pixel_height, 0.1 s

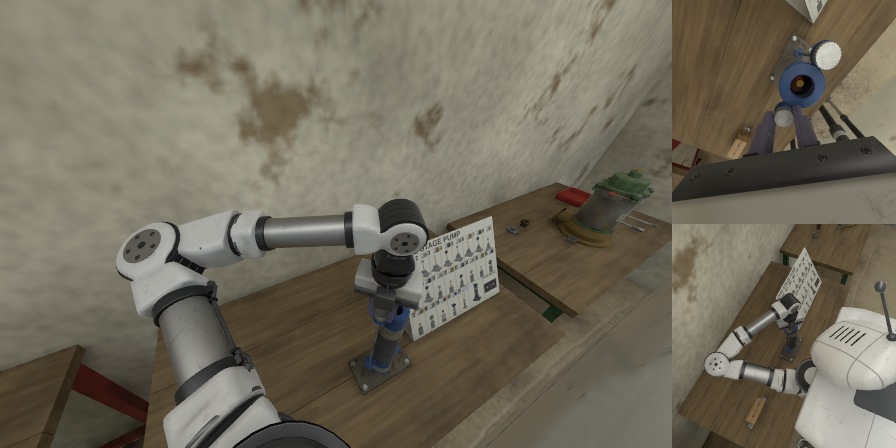R 92 425 251, 0 100 0, 95 0 -32, 26. Base. Camera 736, 0 61 79, 100 0 0

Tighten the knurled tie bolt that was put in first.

R380311311500558500475 B500500500
